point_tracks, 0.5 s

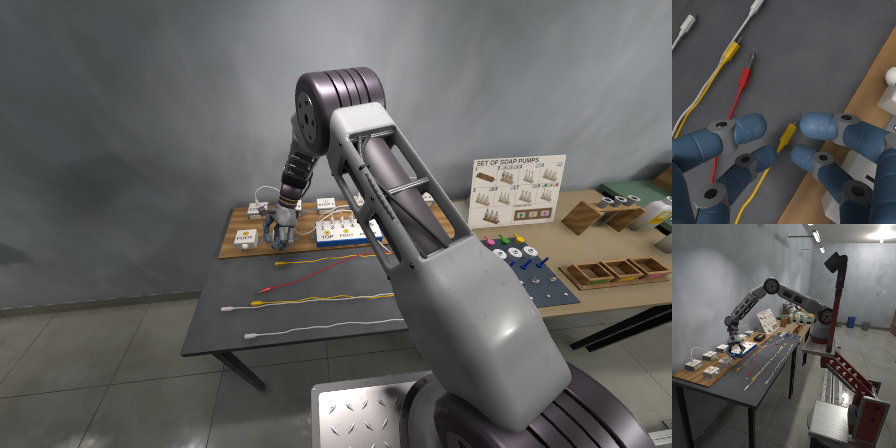R -207 72 765, -33 89 31, -64 -46 62, 22, tips 18 -19 131, 18 19 130, -18 13 146, -18 -13 146. Base. Head -6 45. Camera 692, 0 -71 -70
0: (283.7, 212.4, 0.728)
1: (277.4, 247.4, 0.752)
2: (271.5, 241.1, 0.778)
3: (0.018, -0.019, 0.131)
4: (0.018, 0.019, 0.130)
5: (-0.018, 0.013, 0.146)
6: (-0.018, -0.013, 0.146)
base: (0.000, 0.000, 0.000)
head: (-0.100, 0.780)

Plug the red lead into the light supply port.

0: (291.6, 234.6, 0.707)
1: (271.6, 267.5, 0.708)
2: (266.8, 258.9, 0.735)
4: (0.018, 0.020, 0.131)
6: (-0.018, -0.014, 0.146)
head: (-0.101, 0.780)
